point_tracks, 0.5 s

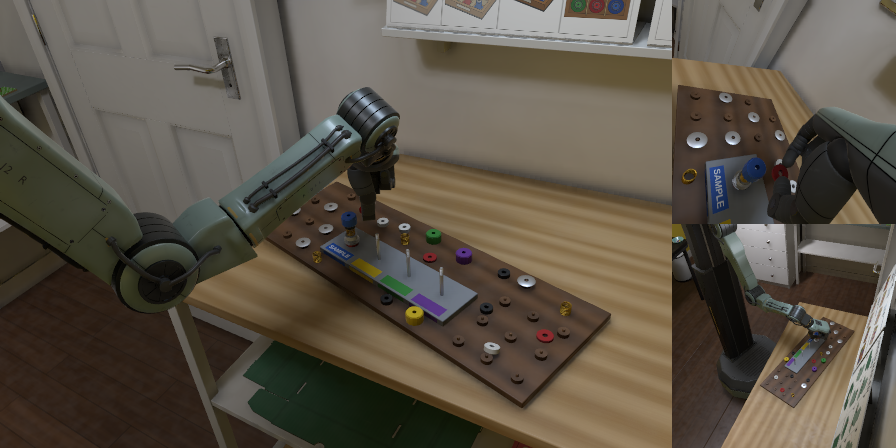R 59 -26 1053, 13 81 57, 5 -58 81, 7, tips 22 37 129, 24 72 131, 8 54 78, -13 51 69. Base. Camera 1473, -12 -82 -57
0: (361.7, 148.2, 0.985)
1: (368.5, 212.7, 1.043)
2: (368.6, 204.2, 1.064)
3: (0.022, 0.037, 0.129)
4: (0.024, 0.072, 0.131)
5: (0.008, 0.054, 0.078)
6: (-0.013, 0.051, 0.069)
base: (0.000, 0.000, 0.000)

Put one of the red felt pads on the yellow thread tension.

0: (370.7, 156.9, 0.928)
1: (375.6, 223.7, 0.988)
2: (378.3, 216.9, 1.004)
3: (0.023, 0.040, 0.128)
4: (0.025, 0.069, 0.129)
5: (0.008, 0.053, 0.078)
